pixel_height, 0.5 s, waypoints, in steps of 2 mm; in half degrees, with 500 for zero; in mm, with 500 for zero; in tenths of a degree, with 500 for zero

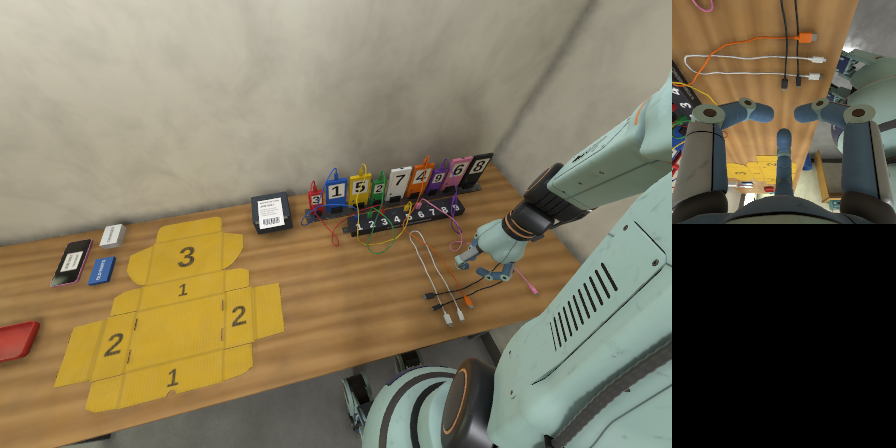R 322 557 273, -17 98 -4, -27 -9 -96, 26, tips 0 -21 133, 18 11 133, -18 11 133. Base. Camera 1509, 0 82 58, 100 0 0

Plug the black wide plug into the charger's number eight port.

R469265476500500500501t500500500i500500500m500500500 B499553500
